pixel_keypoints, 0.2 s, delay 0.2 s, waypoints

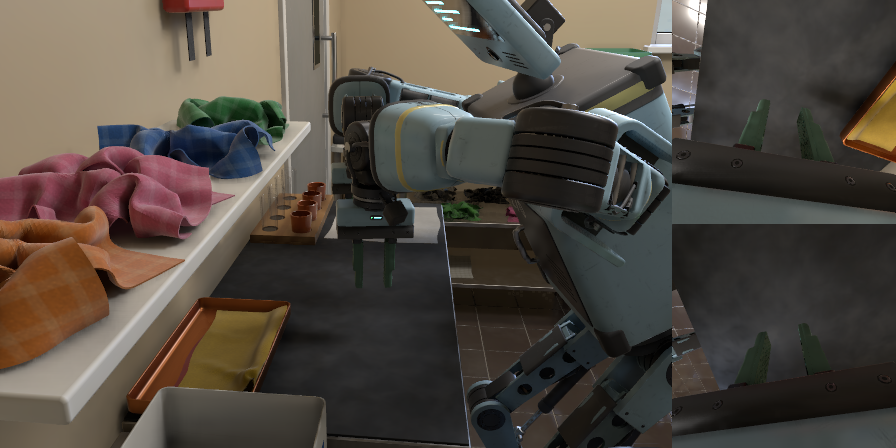R 49 7 1141, 1 94 34, -100 3 -3, 33. L 57 83 936, 0 94 34, -100 2 -4, 33. Base. Camera 498, -1 -94 -34

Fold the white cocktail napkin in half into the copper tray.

R525411500539504500511505500 L537468500521580500552579499 B487436480
